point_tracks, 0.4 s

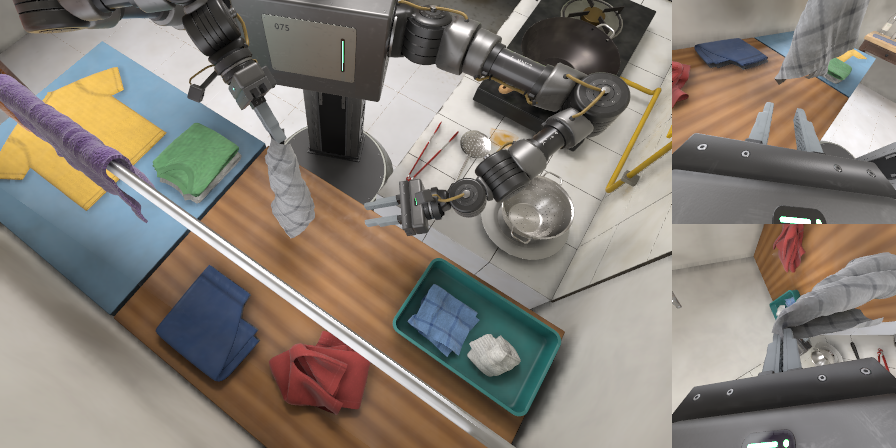R -106 -161 735, 49 83 28, -33 -12 94, 2. L 78 -22 896, -93 15 35, 0 -92 38, 30. Base. Camera 1751, -1 -38 -93
0: (240.4, 74.2, 0.701)
1: (278.2, 134.6, 0.724)
2: (275.8, 135.6, 0.745)
10: (423.7, 204.4, 0.854)
11: (369.4, 203.2, 0.906)
12: (370.2, 223.6, 0.887)
base: (0.000, 0.000, 0.000)

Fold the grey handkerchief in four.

0: (240.2, 74.3, 0.701)
1: (277.9, 134.8, 0.725)
2: (275.8, 135.7, 0.744)
10: (423.5, 204.2, 0.854)
11: (369.1, 203.0, 0.906)
12: (369.9, 223.5, 0.887)
